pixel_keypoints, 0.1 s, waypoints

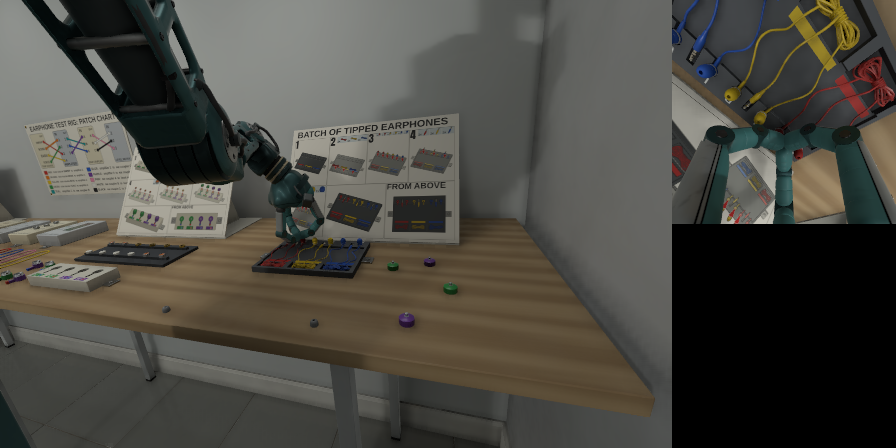R -83 36 694, 13 90 42, -99 12 5, 1, tips 0 -8 135, 7 4 134, -9 5 134. Base. Camera 255, -10 -95 -30

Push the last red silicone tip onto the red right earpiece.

R446451490462522500456522503t500503502i498499502m502499502 B500500500
